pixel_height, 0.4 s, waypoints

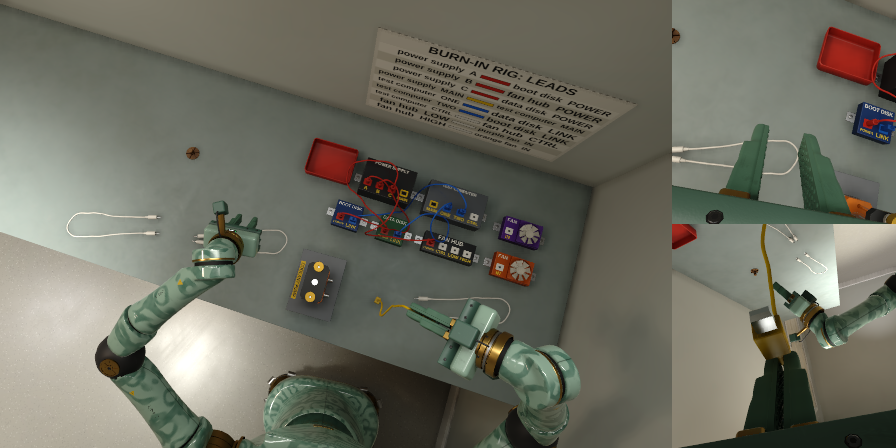R 141 751 -9, -75 51 42, -49 -1 -87, 3. L -200 998 196, 11 82 56, 98 0 -19, 26. Base. Camera 1272, 1 98 19, 100 -1 0

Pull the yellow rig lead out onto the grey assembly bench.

R405299521501492500497 L245220275501501500500 B492517460
